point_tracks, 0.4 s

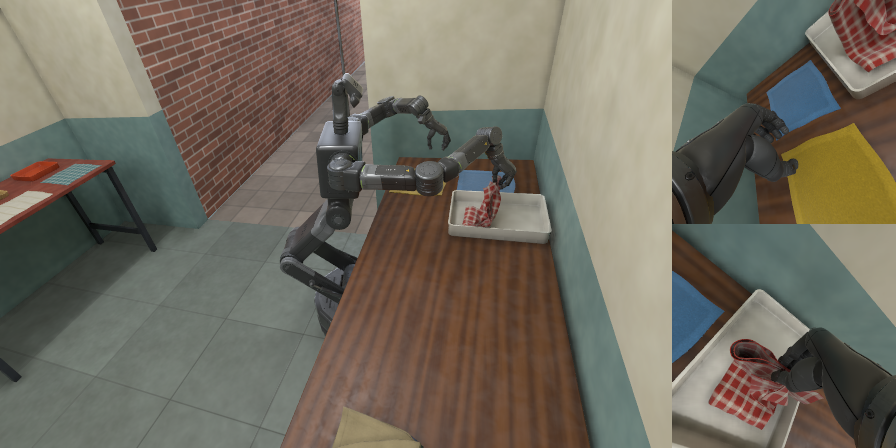R 654 -159 1466, -9 77 64, 95 26 -18, 0, tips 19 35 126, 22 51 126, 2 47 125, -12 44 119, -27 49 109. L 488 -371 1752, 6 78 62, -98 -8 19, 43, tips 15 -18 124, 21 -76 126, 4 -76 126, -13 -76 122, -28 -78 109. Base. Camera 986, -13 -80 -58
0: (508.7, 157.6, 1.390)
1: (494.5, 183.2, 1.468)
2: (499.5, 184.4, 1.465)
3: (0.019, 0.035, 0.126)
4: (0.022, 0.051, 0.126)
5: (0.002, 0.047, 0.125)
6: (-0.012, 0.044, 0.119)
7: (-0.027, 0.049, 0.109)
10: (439.0, 122.4, 1.677)
11: (429.4, 145.8, 1.758)
12: (442.9, 146.3, 1.746)
13: (0.015, -0.018, 0.124)
14: (0.021, -0.076, 0.126)
15: (0.004, -0.076, 0.126)
16: (-0.013, -0.076, 0.122)
17: (-0.028, -0.078, 0.109)
base: (0.000, 0.000, 0.000)

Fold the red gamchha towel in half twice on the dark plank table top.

0: (508.7, 157.6, 1.390)
1: (494.4, 183.1, 1.468)
2: (499.5, 184.3, 1.465)
3: (0.020, 0.076, 0.106)
4: (0.019, 0.029, 0.115)
5: (0.005, 0.037, 0.119)
6: (-0.011, 0.043, 0.119)
7: (-0.027, 0.050, 0.109)
10: (439.0, 122.4, 1.677)
11: (429.3, 145.8, 1.758)
12: (442.8, 146.3, 1.745)
14: (0.021, -0.076, 0.125)
15: (0.004, -0.075, 0.126)
17: (-0.028, -0.077, 0.109)
